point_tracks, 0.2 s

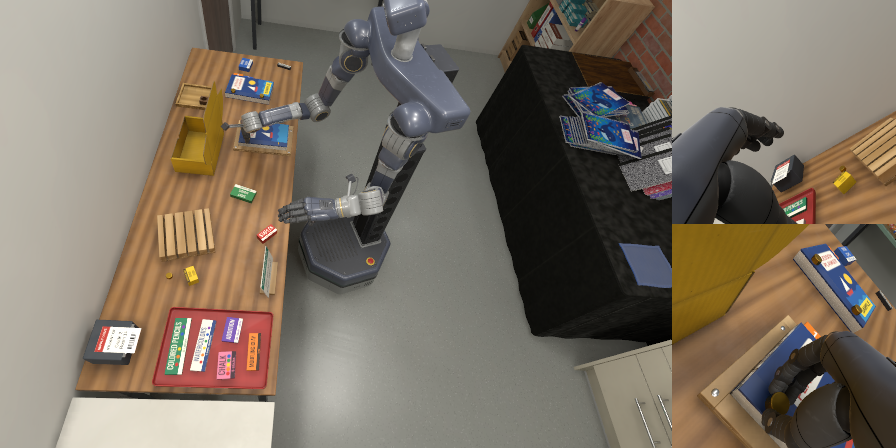R -396 -381 1667, -14 51 85, -26 -85 47, 12, tips 19 33 124, 24 60 124, 5 59 125, -10 43 56, -22 42 51. L -122 -20 1167, -68 43 59, 72 28 63, 96, tips 15 12 123, 21 -106 124, 4 -106 125, -13 -107 122, -28 -104 102. Base. Camera 1322, 14 -51 -85
0: (244.3, 117.4, 1.565)
1: (246.7, 140.2, 1.660)
2: (245.6, 134.8, 1.675)
3: (0.019, 0.033, 0.124)
4: (0.024, 0.060, 0.124)
5: (0.005, 0.059, 0.125)
6: (-0.010, 0.043, 0.056)
7: (-0.022, 0.042, 0.051)
10: (321.4, 198.5, 1.096)
11: (310.2, 221.8, 1.203)
12: (280.8, 210.9, 1.130)
13: (0.015, 0.012, 0.123)
14: (0.021, -0.106, 0.124)
15: (0.004, -0.106, 0.125)
16: (-0.013, -0.107, 0.122)
17: (-0.028, -0.104, 0.102)
base: (0.000, 0.000, 0.000)

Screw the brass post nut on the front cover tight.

0: (244.0, 117.9, 1.567)
1: (246.2, 139.9, 1.663)
2: (245.7, 136.5, 1.673)
3: (0.021, 0.045, 0.121)
4: (0.023, 0.055, 0.123)
5: (0.006, 0.054, 0.123)
7: (-0.021, 0.042, 0.051)
10: (321.2, 198.4, 1.096)
11: (310.0, 221.8, 1.203)
12: (280.6, 210.8, 1.130)
